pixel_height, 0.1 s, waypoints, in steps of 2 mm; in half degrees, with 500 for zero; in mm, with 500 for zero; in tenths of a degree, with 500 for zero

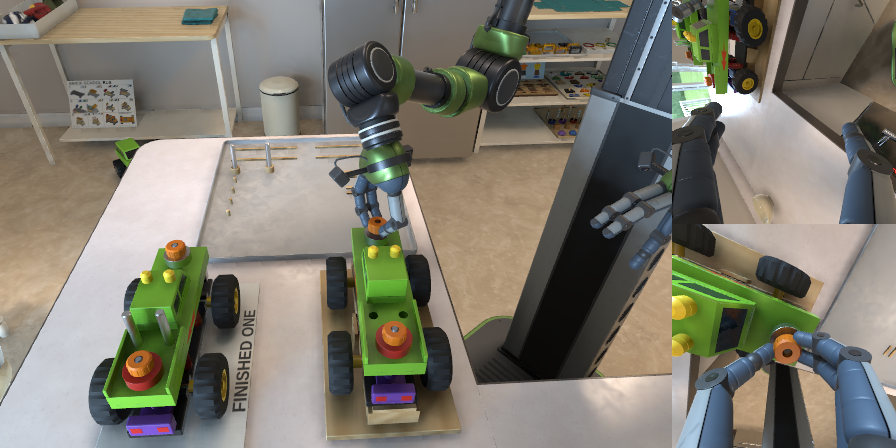R 67 483 602, -2 100 4, -49 -4 87, 18, tips 0 -16 142, 12 18 145, -12 20 146. L 426 467 533, -66 72 -23, 68 69 23, 126, tips 0 75 145, 12 -74 147, -12 -74 147. Base. Camera 1567, 0 63 78, 100 0 0

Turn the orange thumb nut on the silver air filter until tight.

R378222543500554501485t500519492i500484494m500480493 L623242550500500500500 B500500500
